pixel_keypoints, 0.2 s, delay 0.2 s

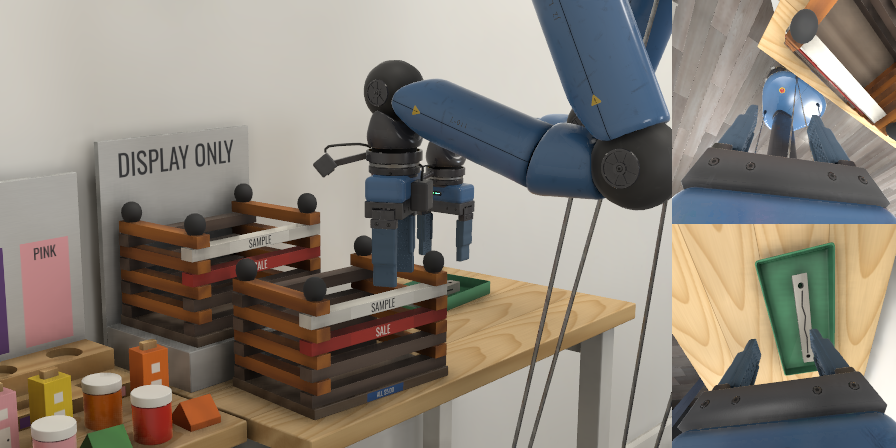R 193 48 1907, 0 98 20, -77 -12 62, 70. L 73 57 1337, 1 98 19, 32 -18 93, 70. Base. Camera 1323, -1 -98 -19

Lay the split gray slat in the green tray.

R651377461673483460628475461 L557425500 B500500500
